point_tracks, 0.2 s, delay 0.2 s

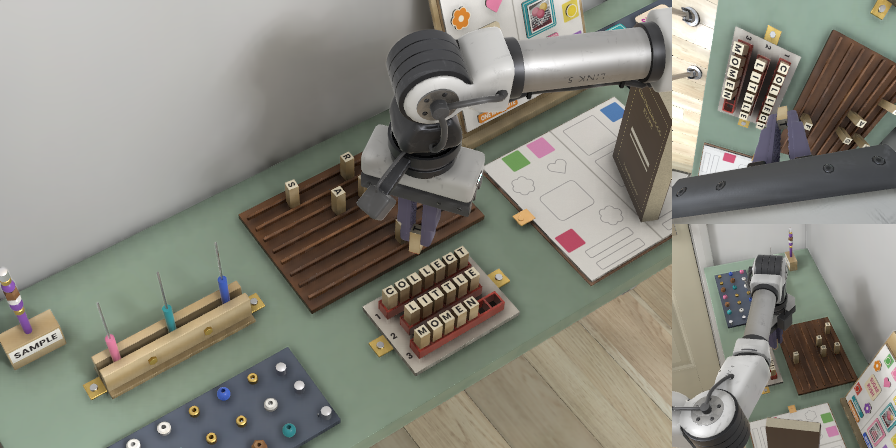R 85 6 1164, 2 61 80, -93 -28 23, 11. Camera 1769, -2 -61 -79
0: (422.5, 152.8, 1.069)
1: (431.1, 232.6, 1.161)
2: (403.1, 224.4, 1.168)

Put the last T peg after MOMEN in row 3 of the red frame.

0: (494.2, 195.3, 1.048)
1: (491.6, 278.1, 1.137)
2: (474.8, 260.8, 1.150)
